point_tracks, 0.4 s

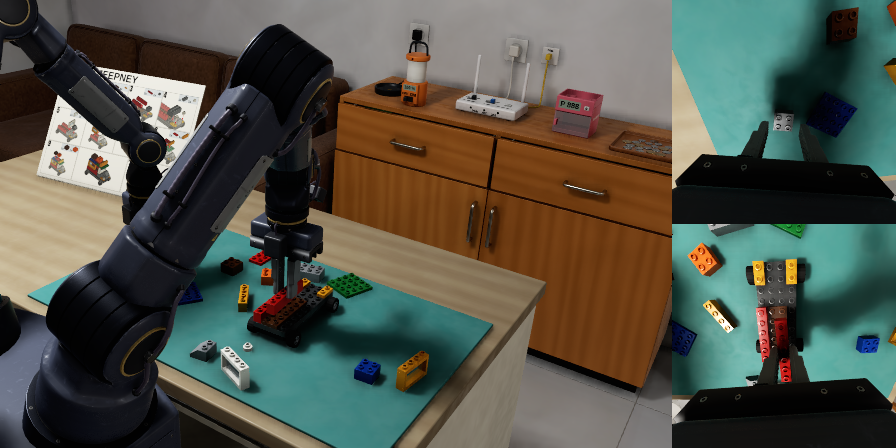R -85 107 1201, -5 90 43, 89 23 -39, 15. L -349 61 1362, -4 90 43, 69 34 -64, 44. Base. Camera 719, 5 -90 -43
0: (285.9, 222.5, 1.150)
1: (275.5, 284.5, 1.208)
2: (293.4, 290.0, 1.195)
10: (146.5, 197.2, 1.310)
11: (160.0, 261.5, 1.342)
12: (142.4, 249.1, 1.383)
base: (0.000, 0.000, 0.000)

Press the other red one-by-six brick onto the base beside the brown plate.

0: (298.3, 233.7, 1.163)
1: (291.9, 295.6, 1.218)
2: (301.9, 299.0, 1.210)
10: (146.4, 197.0, 1.310)
11: (159.9, 261.3, 1.342)
12: (142.3, 248.9, 1.383)
